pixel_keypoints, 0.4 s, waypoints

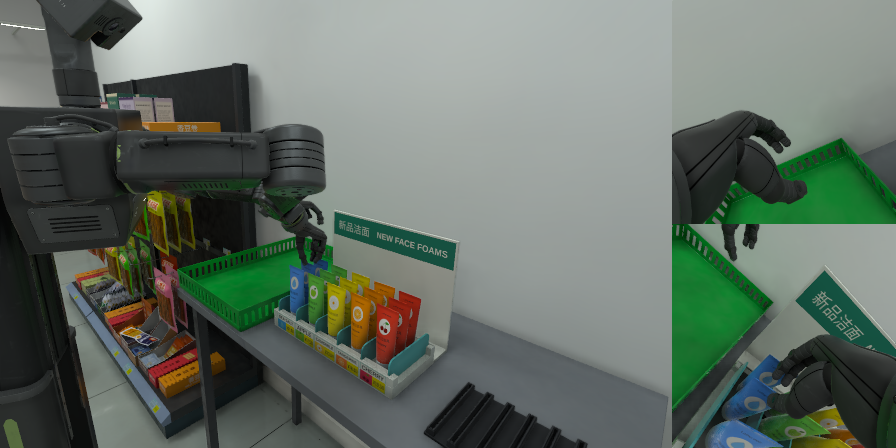R -68 92 950, -1 96 29, 74 -19 65, 16, tips 12 24 105, 20 52 106, 6 52 105, -9 34 50, -18 35 45. L -70 6 1201, 43 85 31, -56 52 -64, 43, tips 13 -11 104, 20 -67 106, 6 -67 105, -8 -34 56, -18 -33 50. Base. Camera 535, 1 -96 -28

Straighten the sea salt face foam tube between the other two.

R480474468473546465485540473t500499500i500502499m500501500r500499503l500498504 L461453500471510497485493502t500500500i500500500m500500500r500500499l500500500 B500500500
